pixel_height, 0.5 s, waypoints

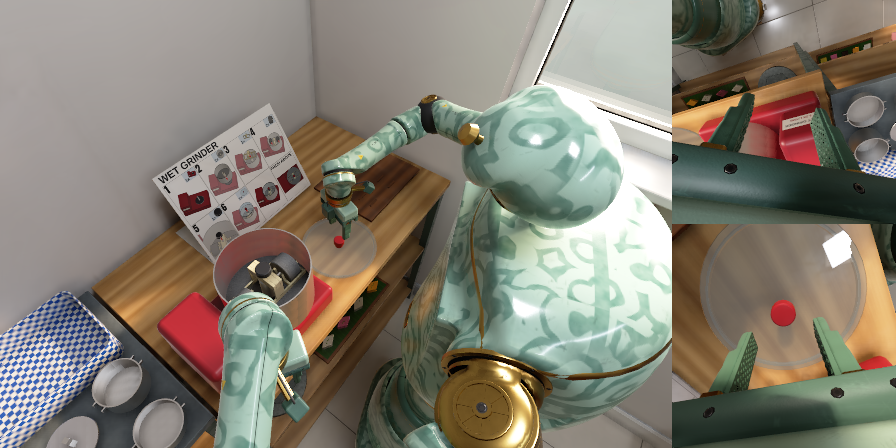R 5 868 675, 1 100 0, 56 0 -83, 57. L -102 657 190, -1 100 0, -93 -1 -37, 58. Base. Camera 968, 0 78 62, 100 0 0

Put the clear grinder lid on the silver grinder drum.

R338241029 L275382311 B500500500
